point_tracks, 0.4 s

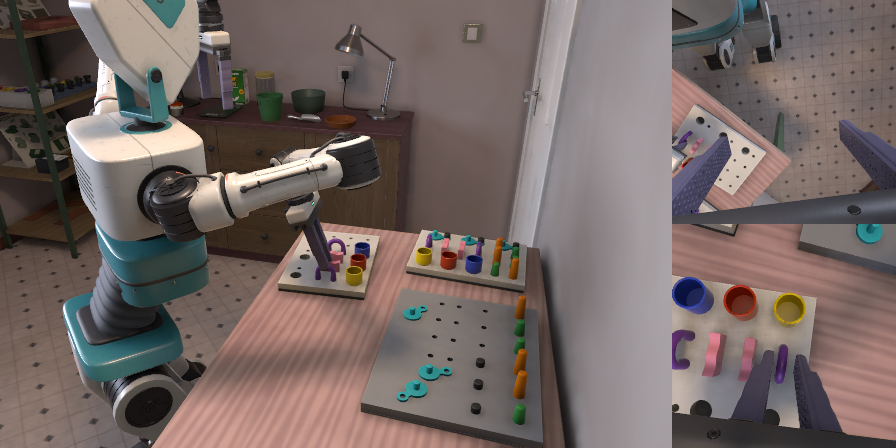R -26 90 1328, 33 87 36, -19 44 -88, 24. L -304 -319 1392, 0 89 45, -56 -37 74, 128. Camera 1555, 0 -89 -45
0: (307.2, 216.5, 1.284)
1: (326.2, 255.4, 1.347)
2: (322.3, 264.4, 1.308)
10: (210.8, 49.0, 1.338)
11: (204.7, 92.2, 1.447)
12: (227.7, 103.8, 1.337)

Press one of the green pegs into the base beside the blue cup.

0: (332.3, 210.3, 1.237)
1: (351.5, 248.3, 1.310)
2: (348.8, 261.1, 1.256)
10: (210.8, 49.2, 1.338)
11: (204.6, 92.4, 1.447)
12: (227.8, 104.0, 1.337)
